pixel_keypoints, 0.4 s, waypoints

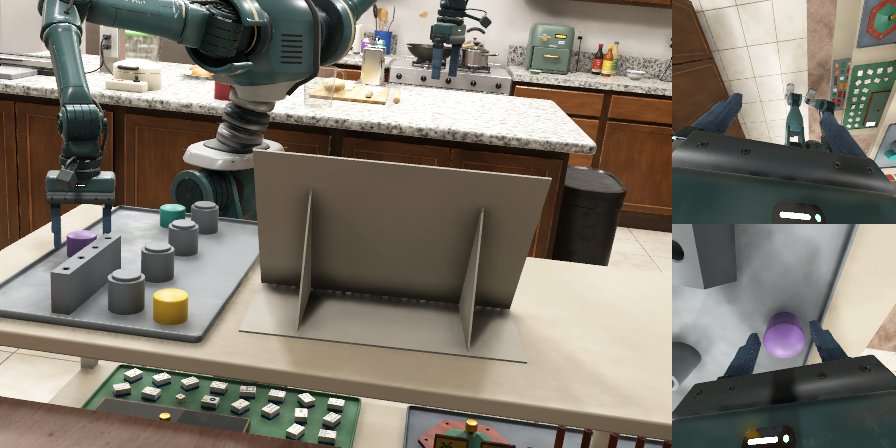R -447 29 1362, -8 95 30, -96 0 -27, 69. L 272 -378 1934, -8 95 29, -47 22 -86, 110. Base. Camera 494, 8 -95 -29

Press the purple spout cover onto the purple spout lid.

R246427501262526497232525505 L613200500 B500500500
